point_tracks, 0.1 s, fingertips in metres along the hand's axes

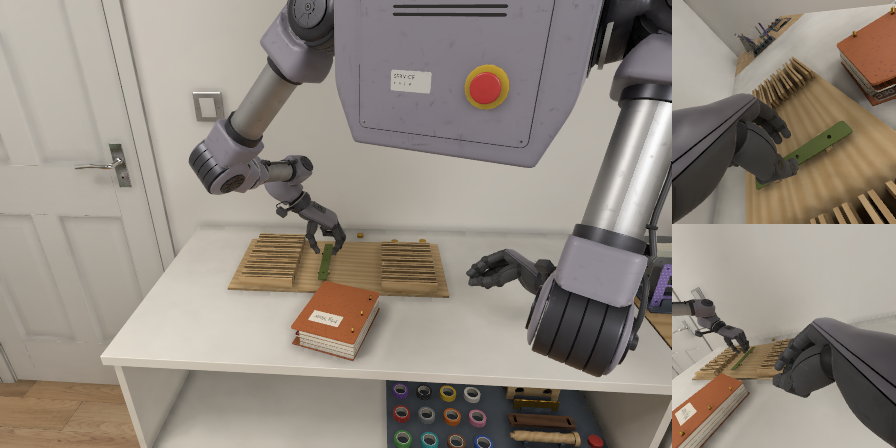R 290 112 937, -80 37 47, 16 -62 77, 4, tips 15 37 125, 21 57 125, 5 57 125, -12 57 122, -30 58 110. L -29 70 1243, 6 89 46, -99 1 11, 32, tips 15 -25 124, 23 -71 125, 5 -71 125, -11 -40 66, -27 -37 59. Base. Camera 690, -2 -89 -46
0: (531.8, 257.7, 0.881)
1: (474.2, 280.9, 0.927)
2: (473.3, 272.5, 0.946)
3 thumb: (0.015, 0.037, 0.125)
4 index: (0.021, 0.057, 0.125)
5 middle: (0.005, 0.057, 0.125)
6 ring: (-0.012, 0.057, 0.122)
7 little: (-0.030, 0.058, 0.110)
10: (321.4, 209.2, 1.188)
11: (315.4, 248.4, 1.246)
12: (333.9, 248.2, 1.240)
13 thumb: (0.015, -0.025, 0.124)
14 index: (0.023, -0.071, 0.125)
15 middle: (0.005, -0.071, 0.125)
16 ring: (-0.011, -0.040, 0.066)
17 little: (-0.027, -0.037, 0.059)
base: (0.000, 0.000, 0.000)

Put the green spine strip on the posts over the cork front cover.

0: (531.7, 257.7, 0.881)
1: (474.1, 280.8, 0.928)
2: (473.2, 272.4, 0.946)
5 middle: (0.005, 0.056, 0.125)
7 little: (-0.031, 0.058, 0.110)
10: (321.2, 215.1, 1.196)
11: (315.9, 253.7, 1.254)
12: (333.4, 253.4, 1.249)
16 ring: (-0.012, -0.040, 0.066)
